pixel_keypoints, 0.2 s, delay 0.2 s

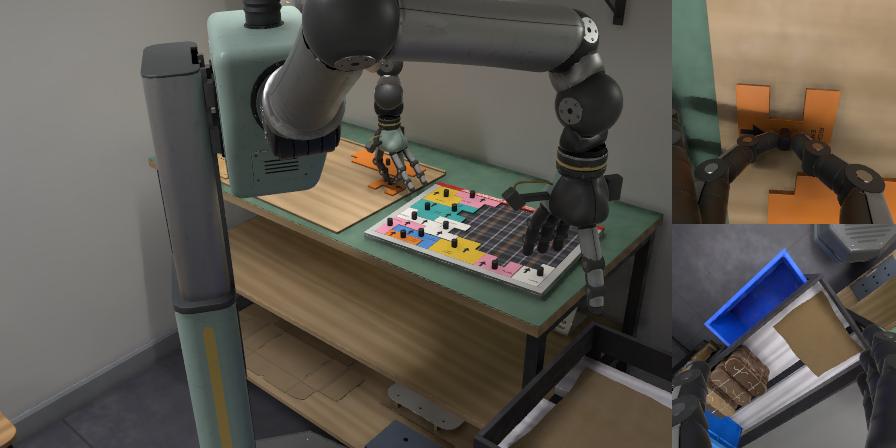R 311 61 971, 5 88 48, -20 -46 86, 126, tips 0 -75 145, 23 74 147, 0 74 147, -23 74 147. L 148 -127 1966, 6 88 47, -71 -30 64, 7, tips 0 14 144, 23 -93 137, 0 -11 146, -23 -98 133. Base. Camera 873, -5 -88 -48

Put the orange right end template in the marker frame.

R739447500i500500500m500500500r500500500 L552356495550417493556419496t500479490i500504502m500532481r500509507 B500500500
